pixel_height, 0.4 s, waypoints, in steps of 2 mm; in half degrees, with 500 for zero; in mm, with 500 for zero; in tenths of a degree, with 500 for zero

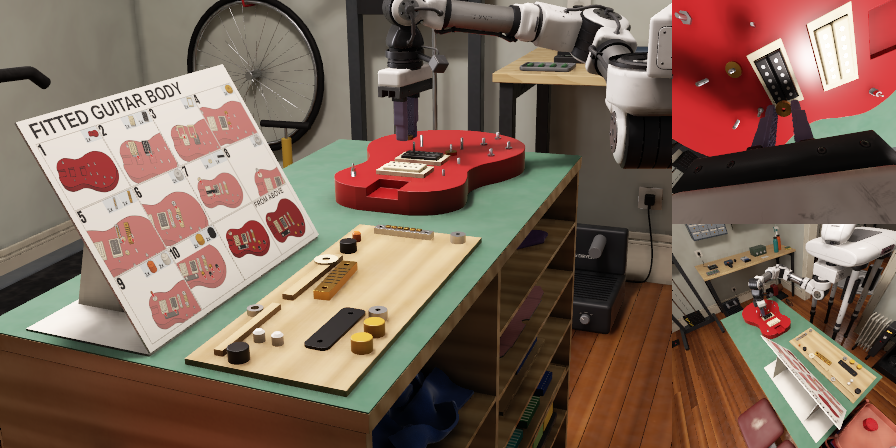R 113 363 1556, 0 100 -1, -60 0 -80, 20. Base. Camera 1335, -2 32 95, 100 5 0

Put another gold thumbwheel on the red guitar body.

R412131481500469500491 B500500500
